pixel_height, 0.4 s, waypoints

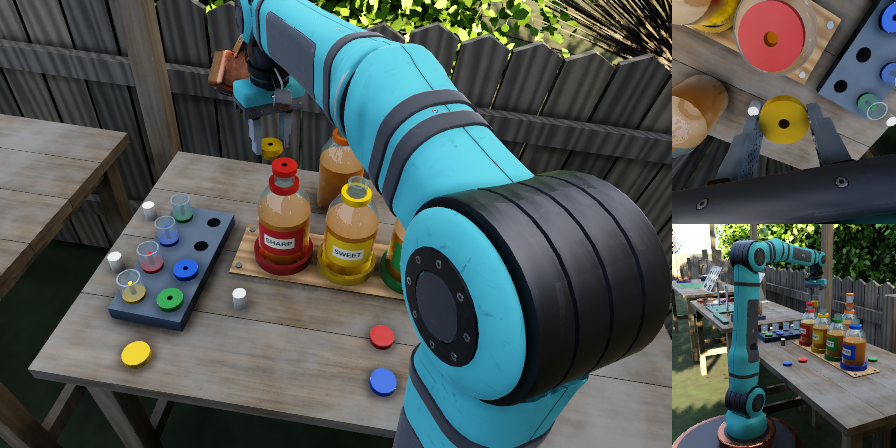R -80 456 676, -1 100 0, -84 0 -54, 43. Camera 691, 6 69 72, 100 -9 0

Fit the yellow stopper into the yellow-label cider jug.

R339147271500500499488
